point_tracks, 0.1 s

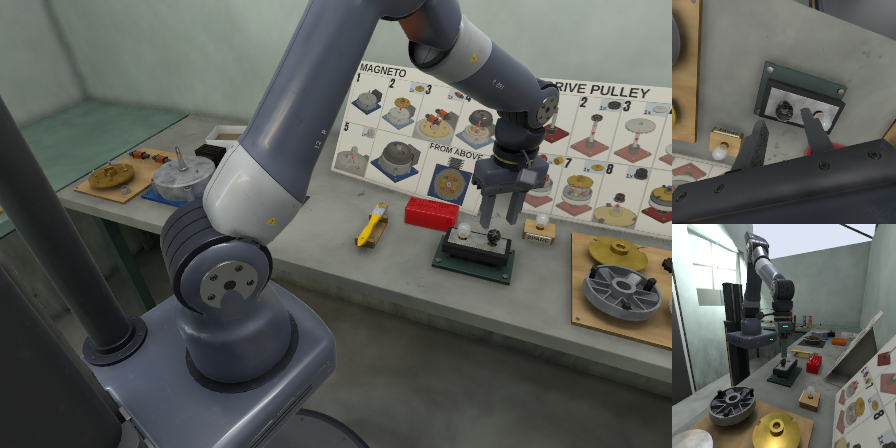R 302 -10 757, 5 79 61, -98 14 -10, 42. Base. Camera 585, -5 -79 -61
0: (511.4, 160.5, 0.684)
1: (513.2, 215.3, 0.760)
2: (481.8, 220.0, 0.754)
base: (0.000, 0.000, 0.000)

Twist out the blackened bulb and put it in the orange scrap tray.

0: (511.3, 161.0, 0.685)
1: (511.6, 215.9, 0.761)
2: (483.4, 220.1, 0.755)
